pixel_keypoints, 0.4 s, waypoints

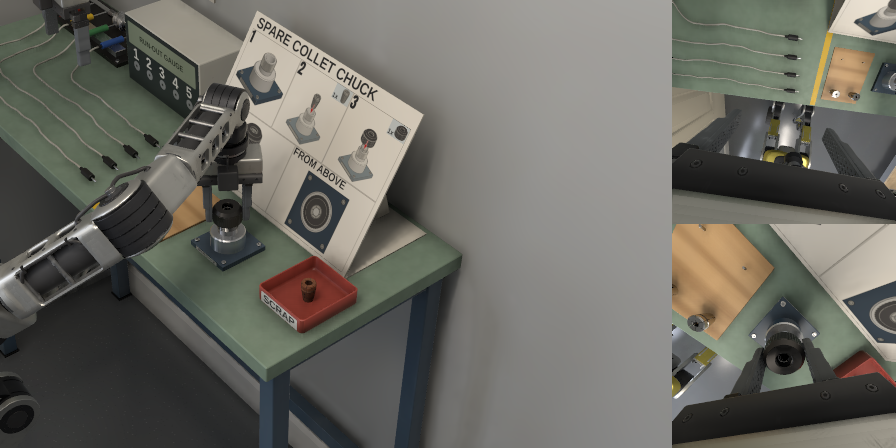R -179 -19 1836, -5 78 63, 99 -5 13, 49. L -449 -304 1864, -5 78 63, 59 53 -61, 110. Base. Camera 1221, 5 -78 -63

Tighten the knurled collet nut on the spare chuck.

R390392500365483499417480500 L225137500 B500500500
